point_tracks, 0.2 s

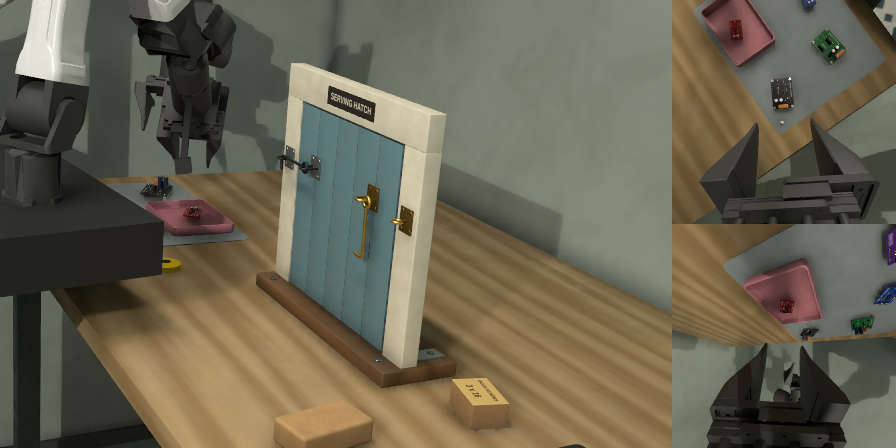R -217 -97 1554, -5 47 88, -100 -9 -1, 44. L -298 -171 1791, -10 98 -15, -99 -10 0, 70. Camera 483, 9 -95 -29
0: (185.5, 114.1, 1.448)
1: (212.5, 160.7, 1.554)
2: (170.4, 156.9, 1.553)
10: (172.1, 58.8, 1.809)
11: (138.0, 122.4, 1.791)
12: (189.3, 127.6, 1.791)

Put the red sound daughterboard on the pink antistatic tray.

0: (185.2, 106.0, 1.438)
1: (212.3, 153.7, 1.544)
2: (170.0, 149.8, 1.543)
10: (172.2, 58.9, 1.809)
11: (138.0, 122.4, 1.791)
12: (189.3, 127.6, 1.791)
